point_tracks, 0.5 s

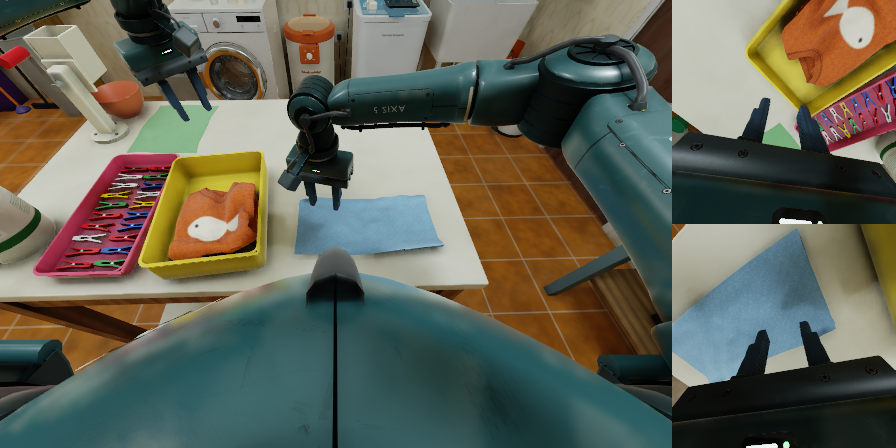R -23 -48 528, 4 58 81, -96 -20 20, 41. L -272 -222 481, 1 51 86, -74 58 -34, 36. Base. Head 0 55. Camera 1355, 0 -57 -82
0: (318.2, 154.2, 0.431)
1: (337.7, 202.9, 0.522)
2: (310.3, 197.6, 0.534)
10: (153.5, 34.8, 0.377)
11: (179.2, 113.4, 0.471)
12: (206.4, 100.9, 0.490)
base: (0.000, 0.000, 0.000)
head: (-0.002, 0.960)

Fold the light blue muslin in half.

0: (296.4, 168.6, 0.443)
1: (320.6, 211.5, 0.537)
2: (292.9, 210.4, 0.543)
10: (133.0, 33.5, 0.376)
11: (162.9, 110.5, 0.474)
12: (191.7, 99.3, 0.489)
head: (-0.003, 0.959)
